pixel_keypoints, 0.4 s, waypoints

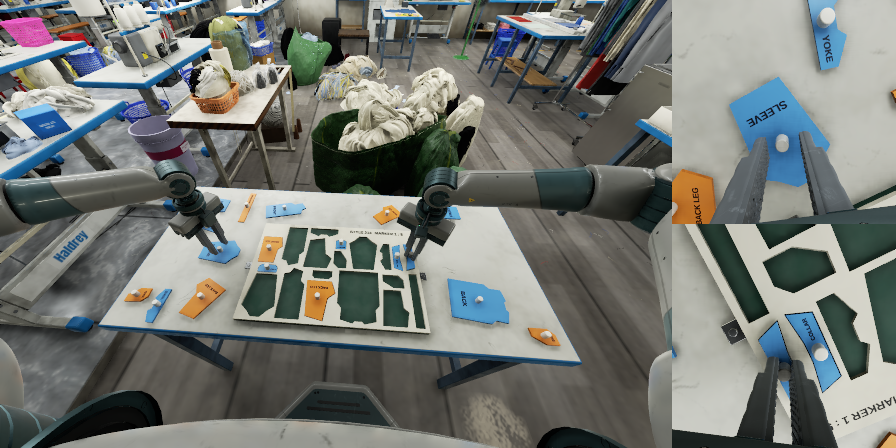R 227 90 705, 0 65 76, -78 -47 40, 12. L -366 67 727, 0 65 76, 42 -69 59, 32. Base. Head 4 49. Camera 625, 0 -66 -75

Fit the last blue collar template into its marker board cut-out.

R584507507577547510570542503 L368496514 B500500500 E500500
